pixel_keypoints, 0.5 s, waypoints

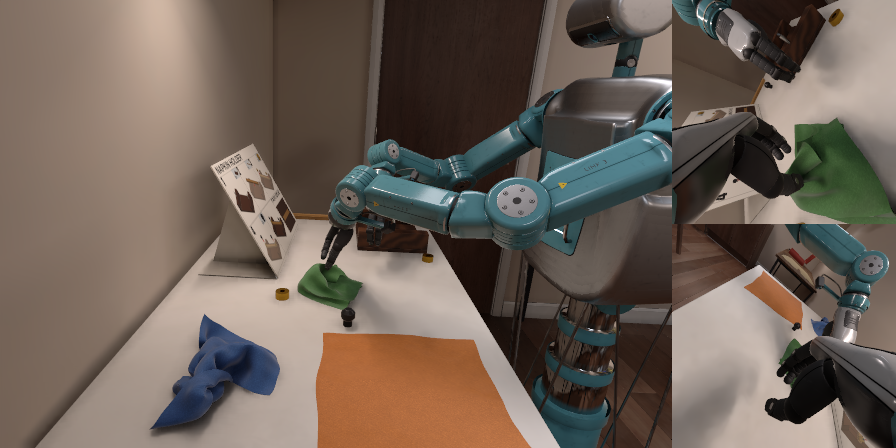R 106 33 1079, -3 95 30, -28 28 -92, 34, tips 15 22 124, 21 71 125, 4 71 125. L -16 80 954, -37 89 27, 1 30 -95, 34, tips 15 -22 124, 21 -72 126, 4 -71 125. Base. Camera 436, 4 -95 -30

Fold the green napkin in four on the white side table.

R515461464518525466506536463t500500500i500500500m500500500 L502480447506567452490553451t500501499i500500500m500500500
